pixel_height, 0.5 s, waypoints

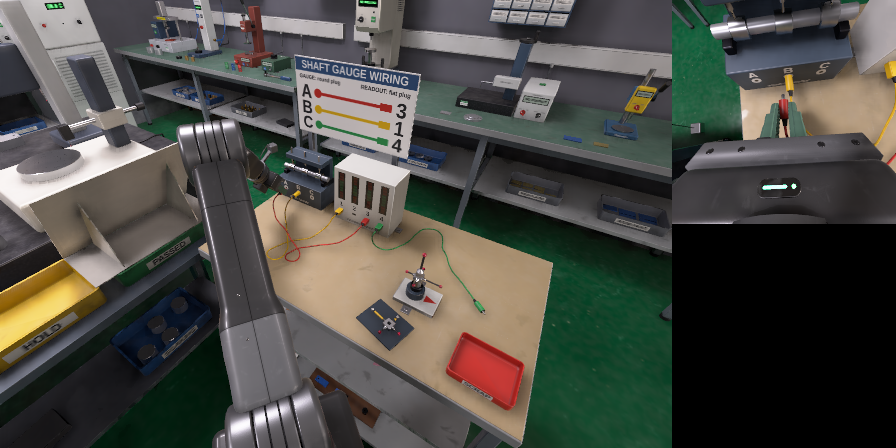R -187 592 895, 36 79 49, 81 0 -59, 12. Base. Camera 681, 0 64 77, 100 0 0

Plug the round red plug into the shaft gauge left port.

R276190055499495501488 B500500500
